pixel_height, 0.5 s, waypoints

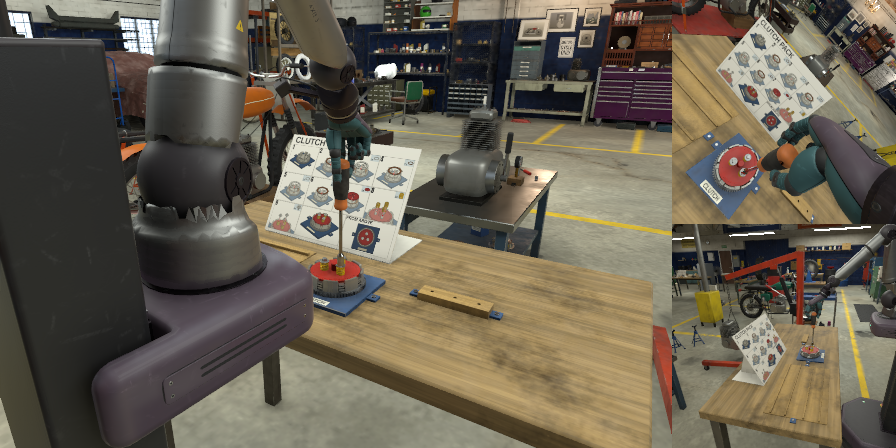R 11 225 913, -1 100 0, 28 0 96, 37, tips 15 21 124, 23 73 126, 6 73 125, -10 40 66, -22 39 60. Base. Camera 489, 0 34 94, 100 0 0

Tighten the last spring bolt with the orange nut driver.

R340172265502409499501t500499500i500500500m500501500r500500500l500500500 B500500500
